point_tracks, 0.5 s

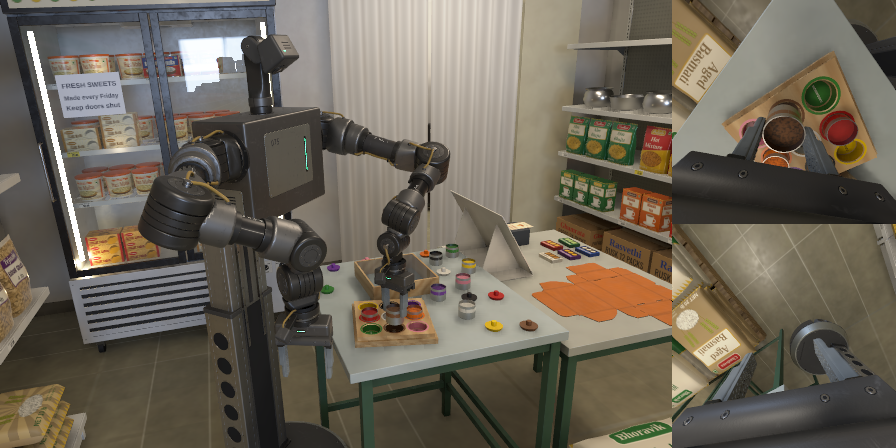R -59 304 1031, 5 95 32, -99 1 14, 80. L 170 246 1431, 5 95 31, -70 -19 69, 51. Camera 786, -5 -95 -31
0: (302.1, 318.1, 0.993)
1: (330.3, 370.2, 1.024)
2: (282.9, 368.5, 1.038)
10: (393.1, 270.1, 1.394)
11: (384.3, 304.7, 1.456)
12: (403.6, 312.2, 1.407)

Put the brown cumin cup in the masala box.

0: (301.9, 318.3, 0.993)
1: (330.2, 370.3, 1.024)
2: (282.8, 368.7, 1.038)
10: (392.6, 273.6, 1.405)
11: (385.2, 308.2, 1.464)
12: (401.7, 314.7, 1.422)
